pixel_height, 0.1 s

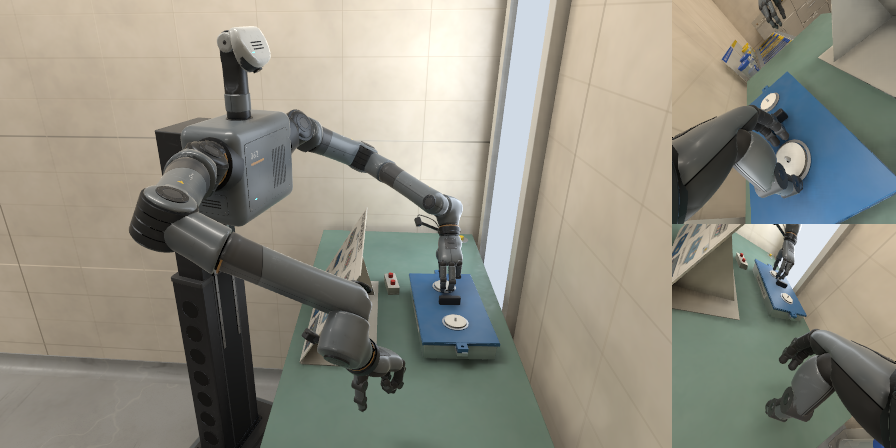R 70 671 706, 0 100 1, 72 -1 69, 58, tips 16 9 123, 27 83 125, 6 84 124, -13 40 66. L 314 730 1222, 2 100 -1, 4 1 100, 58, tips 17 -9 123, 27 -83 125, 6 -84 125, -13 -40 65. Base. Camera 810, 0 40 91, 100 1 0

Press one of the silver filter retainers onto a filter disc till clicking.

R375392139500500500499t500500500i500500500m500500500r500500500 L444277091500500500499t500500500i500500500m500500501r500500501 B500500500
